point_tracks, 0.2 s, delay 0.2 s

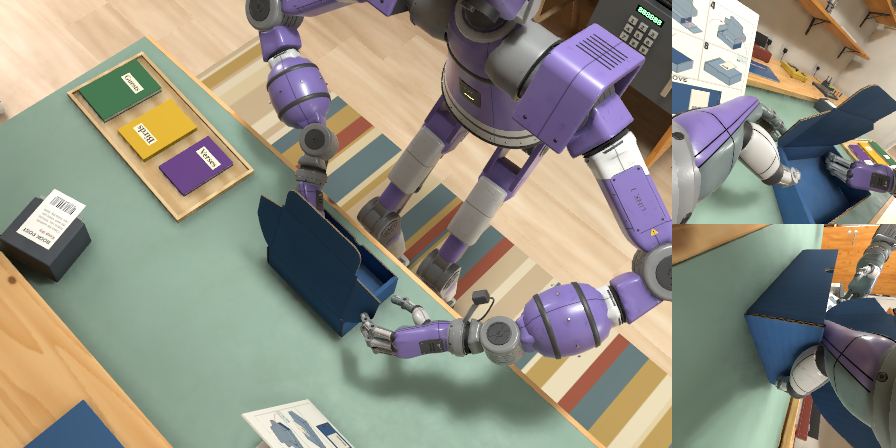R -105 46 1586, -71 67 21, 59 74 -33, 5, tips 13 37 123, 20 57 124, 5 58 123, -12 58 121. L 83 157 1419, -56 -41 73, 80 -48 35, 53, tips 15 -13 124, 21 -81 125, 4 -81 125, -13 -81 121. Base. Camera 2167, 7 -49 -87
0: (325.2, 205.9, 1.561)
1: (279.2, 241.3, 1.590)
2: (286.2, 250.5, 1.582)
3: (0.013, 0.037, 0.123)
4: (0.020, 0.057, 0.124)
5: (0.005, 0.058, 0.123)
6: (-0.012, 0.058, 0.121)
10: (423.7, 344.3, 1.332)
11: (396.9, 299.4, 1.431)
12: (365.4, 320.4, 1.406)
13: (0.015, -0.013, 0.124)
14: (0.021, -0.081, 0.125)
15: (0.004, -0.081, 0.125)
16: (-0.013, -0.081, 0.121)
base: (0.000, 0.000, 0.000)

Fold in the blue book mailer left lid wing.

0: (324.7, 208.2, 1.571)
1: (278.4, 243.6, 1.595)
2: (284.1, 251.2, 1.588)
3: (0.018, 0.057, 0.115)
4: (0.020, 0.047, 0.121)
5: (0.005, 0.055, 0.122)
6: (-0.012, 0.055, 0.120)
10: (430.2, 326.5, 1.350)
11: (399.6, 284.5, 1.448)
12: (370.4, 306.6, 1.422)
13: (0.014, -0.014, 0.124)
14: (0.020, -0.080, 0.125)
15: (0.004, -0.080, 0.125)
